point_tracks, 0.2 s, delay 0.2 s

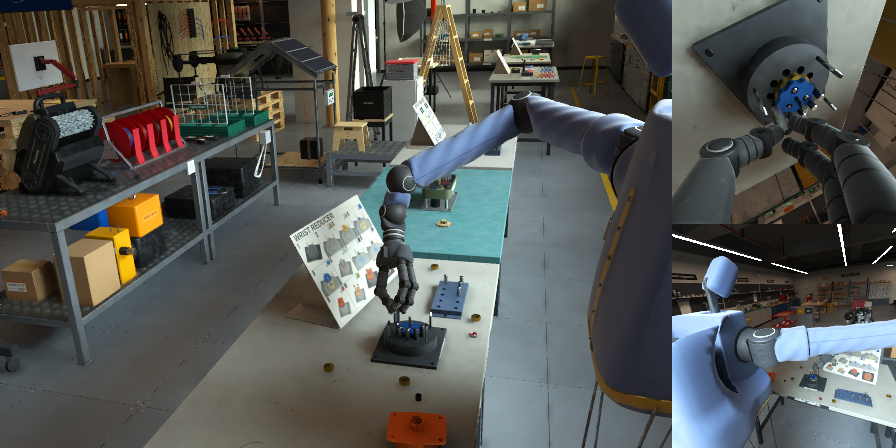R 157 215 1639, -1 93 -36, 71 -25 -66, 0, tips 0 -12 177, 15 14 179, -15 8 177. Base. Camera 871, -5 -94 -33
0: (393.0, 261.0, 1.683)
1: (391.1, 304.8, 1.646)
2: (397.0, 303.5, 1.633)
3: (0.000, -0.012, 0.177)
4: (0.015, 0.014, 0.179)
5: (-0.015, 0.008, 0.177)
base: (0.000, 0.000, 0.000)

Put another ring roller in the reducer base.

0: (393.4, 262.3, 1.686)
1: (391.4, 306.0, 1.649)
2: (397.2, 304.8, 1.636)
3: (0.000, -0.007, 0.175)
4: (0.015, 0.007, 0.176)
